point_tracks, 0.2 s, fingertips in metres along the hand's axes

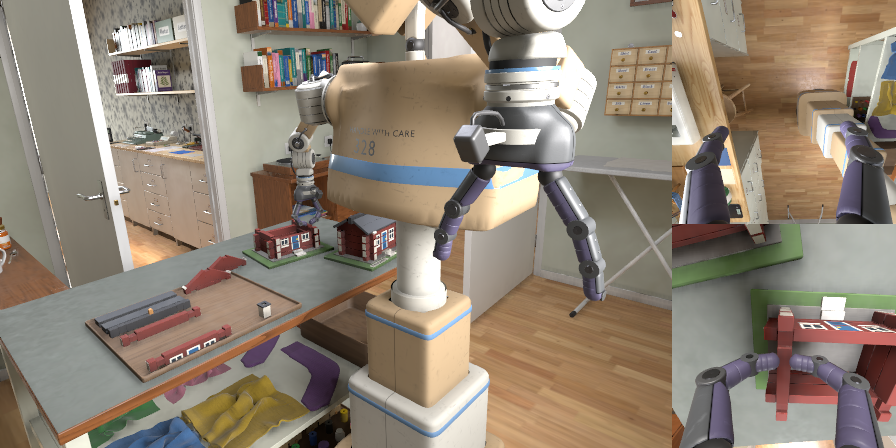R -97 5 1633, 5 95 29, -80 21 -56, 10, tips 0 -13 131, 0 14 131. L 165 38 442, 5 95 30, -71 -17 68, 126, tips 0 75 146, 0 -74 147. Base. Camera 575, -5 -95 -30
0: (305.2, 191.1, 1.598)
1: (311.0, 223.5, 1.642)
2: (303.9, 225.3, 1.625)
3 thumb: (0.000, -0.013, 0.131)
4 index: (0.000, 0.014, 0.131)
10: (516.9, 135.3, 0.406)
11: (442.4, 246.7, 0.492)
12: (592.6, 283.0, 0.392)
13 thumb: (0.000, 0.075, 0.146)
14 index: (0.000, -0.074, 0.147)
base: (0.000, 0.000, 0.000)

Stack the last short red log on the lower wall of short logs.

0: (305.1, 191.8, 1.598)
1: (310.8, 224.2, 1.642)
2: (303.8, 225.9, 1.626)
3 thumb: (0.000, -0.014, 0.131)
10: (517.0, 135.4, 0.406)
11: (442.5, 246.8, 0.492)
12: (592.7, 283.1, 0.392)
